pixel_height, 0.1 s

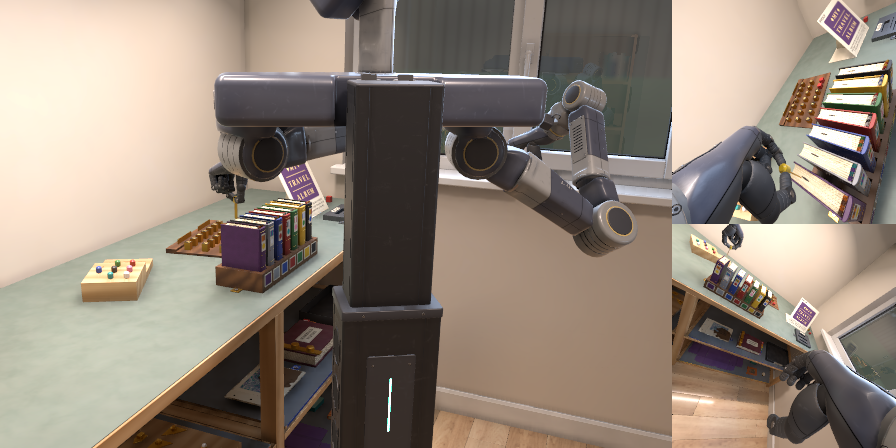R 436 300 1460, -2 99 14, -72 -11 68, 50, tips 15 14 124, 21 79 125, 4 79 125, -13 80 122, -27 82 109. L -242 379 1485, -3 100 3, 56 4 -83, 2, tips 18 -34 106, 18 -58 108, 7 -45 63, -10 -42 56, -22 -41 51. Base. Camera 590, 0 28 96, 100 -2 0

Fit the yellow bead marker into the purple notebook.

R517178290500500500501t500500500i500501500m500500500r500500500l500500500 L233208198502500499498t500495497i501507497m500500500r500500500l501501500 B500500500
